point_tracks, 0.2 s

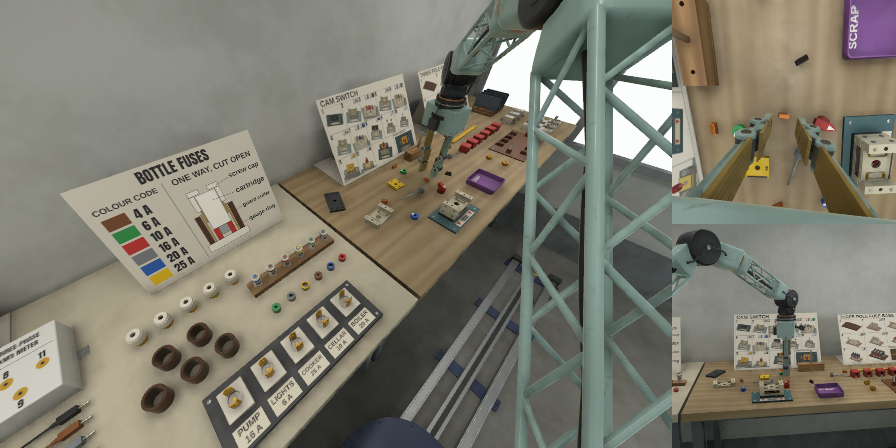R 361 -216 951, 0 70 72, 52 61 -59, 43. Base. Camera 602, 0 -69 -72
0: (437.0, 138.6, 0.865)
1: (421.8, 163.9, 0.970)
2: (434.0, 171.6, 0.932)
base: (0.000, 0.000, 0.000)

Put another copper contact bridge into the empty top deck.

0: (437.2, 138.9, 0.864)
1: (421.9, 164.0, 0.969)
2: (434.1, 171.9, 0.932)
